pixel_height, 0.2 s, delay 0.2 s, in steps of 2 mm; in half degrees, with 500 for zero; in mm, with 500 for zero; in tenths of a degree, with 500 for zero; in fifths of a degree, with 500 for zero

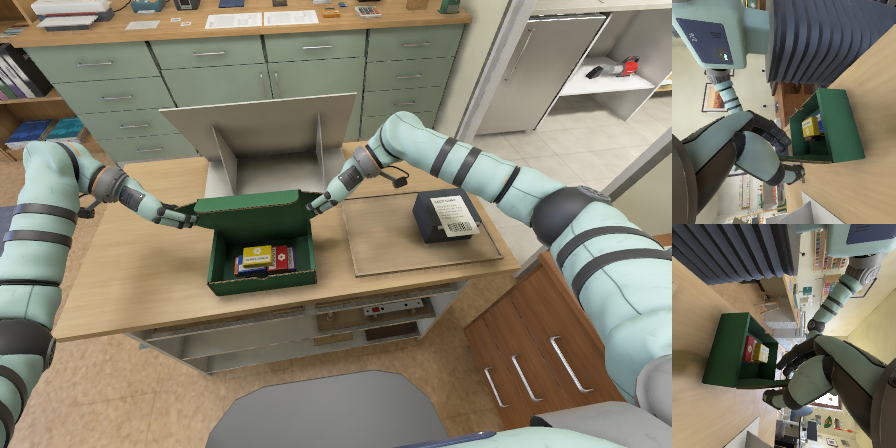R -30 445 394, -59 77 25, -54 -14 -83, 31, tips 13 16 105, 17 60 105, 4 60 105. L -296 445 357, 49 77 40, -75 14 65, 30, tips 13 -17 105, 18 -60 105, 3 -60 105. Base. Head -8 50. Camera 1451, 1 80 61, 100 -1 0

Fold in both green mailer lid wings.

R319203503501500500486t500507500i500492500m500492500 L186216502501500500487t500493500i500505500m500508500 B500500500 E500500
